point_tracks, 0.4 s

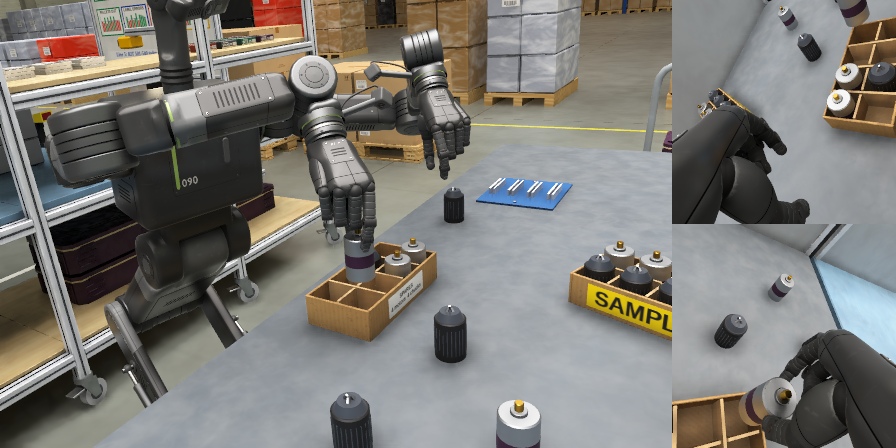R 30 17 797, 9 93 36, 33 32 -89, 22, tips 15 22 124, 15 72 125, 6 45 63, -10 43 56, -22 41 51. L 183 -102 1030, 9 93 36, -20 -34 92, 33, tips 15 -14 124, 15 -79 125, 7 -43 74, -10 -40 66, -21 -39 60. Base. Camera 456, -9 -93 -36
0: (349.8, 151.2, 0.754)
1: (351.5, 230.0, 0.816)
2: (362.3, 240.0, 0.779)
3: (0.015, 0.022, 0.124)
4: (0.015, 0.072, 0.125)
5: (0.006, 0.045, 0.063)
6: (-0.010, 0.043, 0.056)
7: (-0.022, 0.041, 0.051)
10: (434.5, 99.3, 0.987)
11: (431.0, 162.8, 1.055)
12: (441.7, 169.9, 1.006)
13: (0.015, -0.014, 0.124)
14: (0.015, -0.079, 0.125)
15: (0.007, -0.043, 0.074)
16: (-0.010, -0.040, 0.066)
17: (-0.021, -0.039, 0.060)
base: (0.000, 0.000, 0.000)

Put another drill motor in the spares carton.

0: (349.9, 158.0, 0.758)
1: (353.3, 237.6, 0.814)
2: (360.2, 244.1, 0.790)
3: (0.016, 0.042, 0.119)
4: (0.017, 0.054, 0.120)
7: (-0.021, 0.041, 0.051)
10: (434.8, 99.3, 0.988)
11: (431.2, 162.8, 1.055)
12: (441.9, 170.0, 1.007)
16: (-0.010, -0.040, 0.065)
